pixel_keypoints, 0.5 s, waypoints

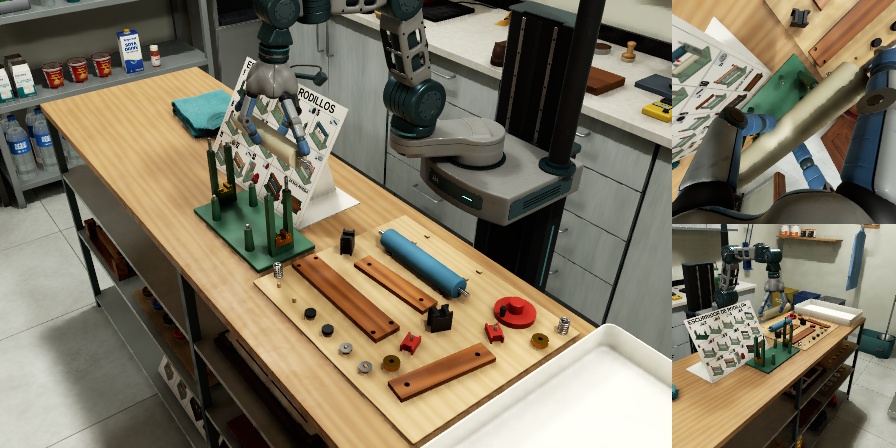R -139 -188 1369, -10 85 52, -79 25 -57, 37, tips 0 -27 156, 126 0 136, 0 29 158, -122 0 140. Base. Camera 875, 0 -83 -56

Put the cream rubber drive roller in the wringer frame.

R404305522417379521400388530t500521490i501500499m500471485r507500506 B500500500
